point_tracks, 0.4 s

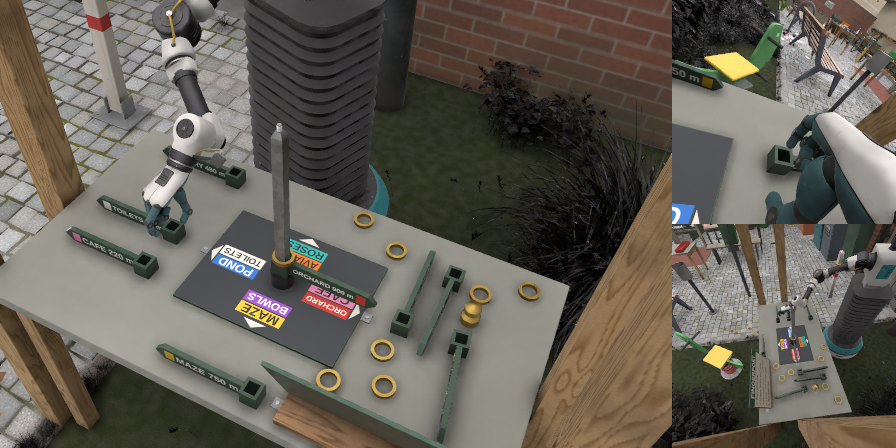R -371 9 1453, -1 83 56, -66 41 -63, 38, tips 15 11 114, 15 83 115, 6 43 75, -10 40 66, -22 39 59. Base. Camera 1187, 4 -68 -73
0: (162.2, 180.7, 1.387)
1: (179.9, 221.9, 1.471)
2: (158.7, 232.5, 1.435)
3: (0.015, 0.011, 0.114)
4: (0.015, 0.083, 0.115)
5: (0.006, 0.043, 0.075)
6: (-0.010, 0.040, 0.066)
7: (-0.022, 0.039, 0.059)
base: (0.000, 0.000, 0.000)

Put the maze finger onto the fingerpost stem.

0: (162.5, 179.6, 1.387)
1: (180.1, 220.8, 1.471)
2: (158.9, 231.4, 1.435)
3: (0.015, 0.010, 0.115)
4: (0.015, 0.083, 0.116)
5: (0.006, 0.044, 0.075)
6: (-0.010, 0.041, 0.066)
7: (-0.021, 0.039, 0.059)
base: (0.002, -0.006, 0.007)
